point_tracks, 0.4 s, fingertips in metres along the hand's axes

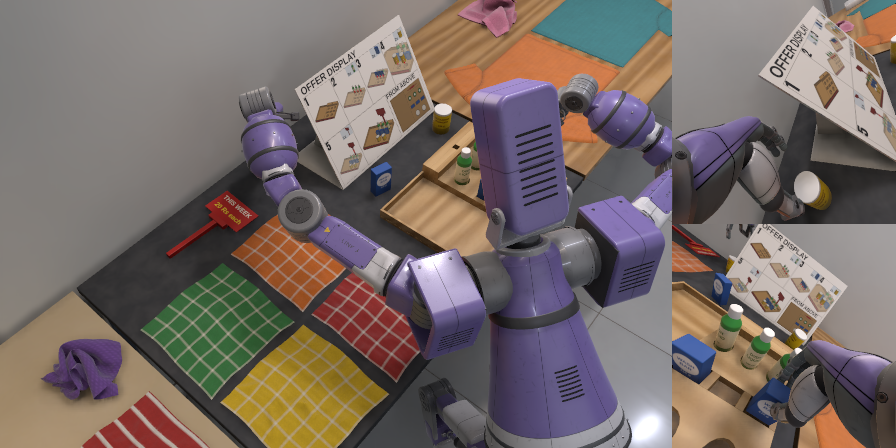R 478 -217 1651, 3 64 76, -75 -49 44, 22, tips 16 27 124, 24 64 126, 6 64 125, -10 43 56. L -151 -221 1632, 3 64 77, -3 77 -64, 70, tips 15 -4 124, 24 -90 125, 6 -89 126, -10 -40 66. Base. Camera 1256, -3 -64 -77
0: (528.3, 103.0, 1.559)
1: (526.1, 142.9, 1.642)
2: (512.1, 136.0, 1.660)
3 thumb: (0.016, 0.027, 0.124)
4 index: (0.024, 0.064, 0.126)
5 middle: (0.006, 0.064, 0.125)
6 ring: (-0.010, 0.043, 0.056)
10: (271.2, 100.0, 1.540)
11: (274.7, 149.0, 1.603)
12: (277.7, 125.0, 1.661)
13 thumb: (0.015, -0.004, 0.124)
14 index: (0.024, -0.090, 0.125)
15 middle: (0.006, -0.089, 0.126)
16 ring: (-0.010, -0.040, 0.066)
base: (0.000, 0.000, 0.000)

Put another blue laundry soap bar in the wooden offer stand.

0: (527.3, 107.4, 1.570)
1: (522.7, 145.6, 1.655)
2: (513.6, 141.1, 1.667)
3 thumb: (0.016, 0.038, 0.122)
4 index: (0.023, 0.057, 0.123)
5 middle: (0.006, 0.058, 0.123)
6 ring: (-0.010, 0.042, 0.056)
10: (271.2, 100.0, 1.539)
11: (274.8, 149.0, 1.603)
12: (277.8, 124.9, 1.660)
13 thumb: (0.015, -0.005, 0.124)
16 ring: (-0.010, -0.041, 0.065)
